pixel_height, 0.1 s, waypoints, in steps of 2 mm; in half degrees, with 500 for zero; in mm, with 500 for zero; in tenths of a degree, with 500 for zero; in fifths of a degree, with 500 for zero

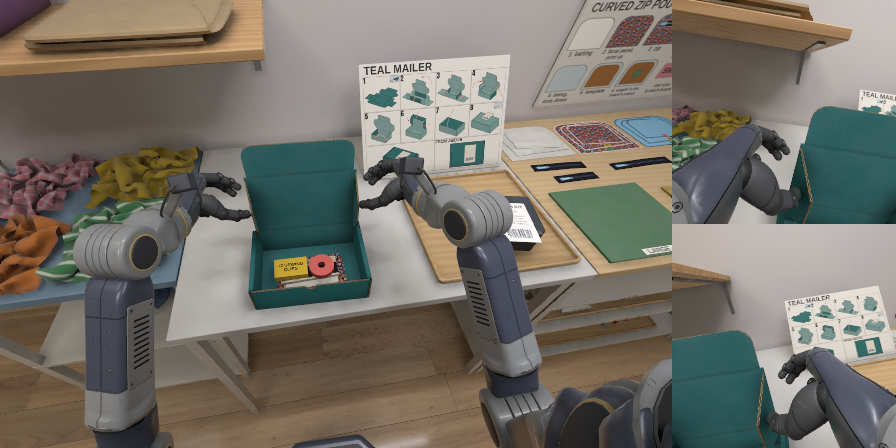R 64 412 448, -68 67 31, 27 -16 95, 48, tips 15 15 124, 24 78 125, 6 79 125, -10 40 66, -21 39 60. L -185 411 418, 59 67 46, 49 16 -86, 48, tips 15 -16 124, 24 -78 126, 6 -78 125, -10 -41 66, -21 -39 59. Base. Head -7 49. Camera 1412, 0 75 66, 100 0 0

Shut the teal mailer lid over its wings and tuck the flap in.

R364190499492477510502t502500500i500500500m499500500r500501499l500500500 L241200499495523488501t502501499m501501500r500500500l500500500 B500500500 E501500
